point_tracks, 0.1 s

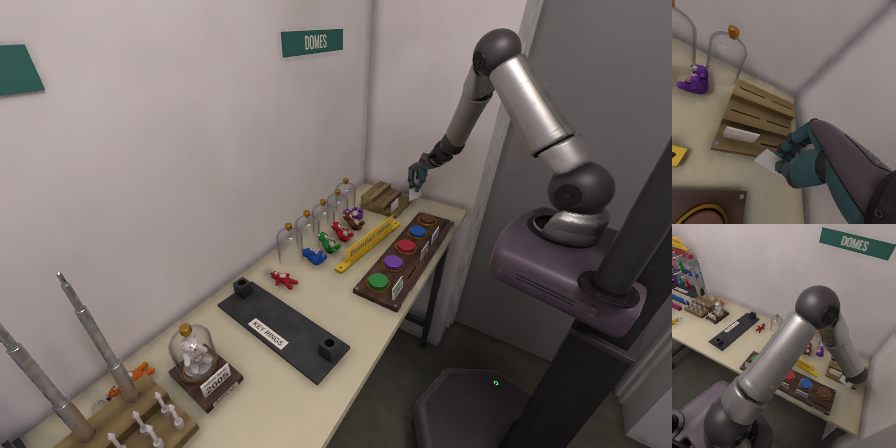R 307 -136 1244, 0 85 53, -58 -43 69, 0, tips 15 42 123, 24 53 125, 6 53 125, -10 41 59, -21 40 53. Base. Camera 1499, 0 -84 -54
0: (419.1, 157.9, 1.180)
1: (416.8, 188.6, 1.237)
2: (412.9, 186.7, 1.251)
3: (0.015, 0.042, 0.123)
4: (0.024, 0.053, 0.125)
5: (0.006, 0.053, 0.125)
6: (-0.010, 0.041, 0.059)
7: (-0.021, 0.040, 0.053)
base: (0.000, 0.000, 0.000)

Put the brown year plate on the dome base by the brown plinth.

0: (423.7, 158.8, 1.160)
1: (421.0, 190.3, 1.214)
2: (417.9, 188.2, 1.230)
3: (0.023, 0.088, 0.090)
4: (0.017, 0.027, 0.110)
5: (0.004, 0.028, 0.108)
6: (-0.010, 0.041, 0.057)
7: (-0.021, 0.041, 0.052)
